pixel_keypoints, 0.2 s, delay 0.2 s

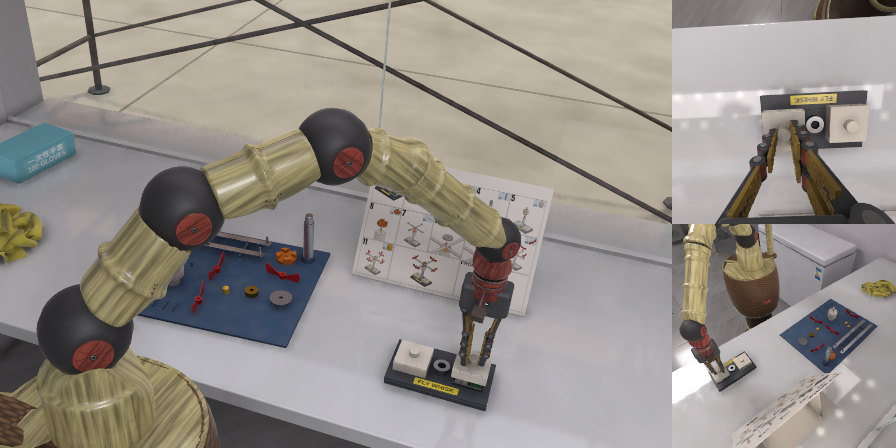R 276 259 1452, -4 83 55, -94 -22 26, 19. Base. Camera 1094, 4 -83 -55

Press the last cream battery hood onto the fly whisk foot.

R645634507642705508628699506 B500500500
